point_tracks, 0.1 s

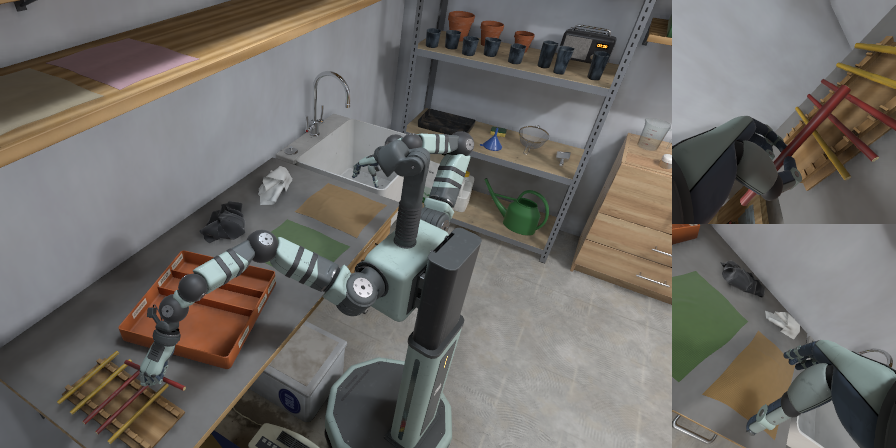R 107 -160 1708, -4 78 62, -77 -42 48, 81, tips 13 -10 103, 18 89 104, 3 90 105, -11 90 102. L -457 397 1203, -3 79 62, 42 -55 72, 3, tips 15 -28 90, 15 -49 91, 5 -38 54, -8 -35 49. Base. Camera 2039, 3 -78 -62
0: (367.2, 150.1, 1.633)
1: (375.7, 184.4, 1.684)
2: (353.5, 174.1, 1.732)
3: (0.013, -0.010, 0.103)
4: (0.018, 0.089, 0.104)
5: (0.003, 0.090, 0.105)
6: (-0.011, 0.090, 0.102)
10: (146.3, 348.8, 1.128)
11: (159.8, 374.3, 1.211)
12: (153.5, 381.4, 1.194)
13: (0.015, -0.028, 0.090)
14: (0.015, -0.049, 0.091)
15: (0.005, -0.038, 0.054)
16: (-0.008, -0.035, 0.049)
base: (0.000, 0.000, 0.000)

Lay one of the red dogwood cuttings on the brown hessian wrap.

0: (367.2, 150.1, 1.634)
1: (375.6, 184.3, 1.684)
2: (353.4, 174.1, 1.732)
10: (146.5, 335.2, 1.155)
11: (159.8, 361.7, 1.236)
12: (153.5, 367.2, 1.222)
13: (0.015, -0.030, 0.089)
14: (0.016, -0.045, 0.089)
16: (-0.008, -0.036, 0.048)
